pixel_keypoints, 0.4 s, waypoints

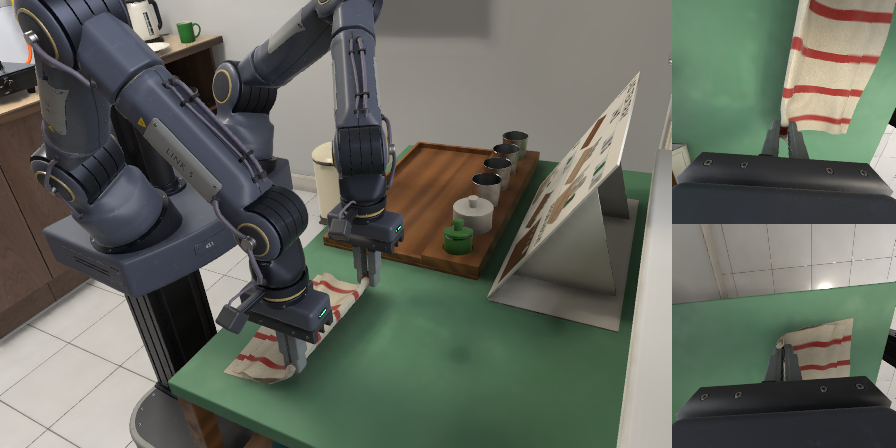R -56 187 721, 8 85 53, -87 -20 46, 3. L 53 86 866, 8 85 52, -86 -20 46, 11. Base. Camera 571, -10 -85 -51

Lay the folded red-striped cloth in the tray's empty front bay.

R409475497431591495416584497 L495380498495478497508483500 B500500500
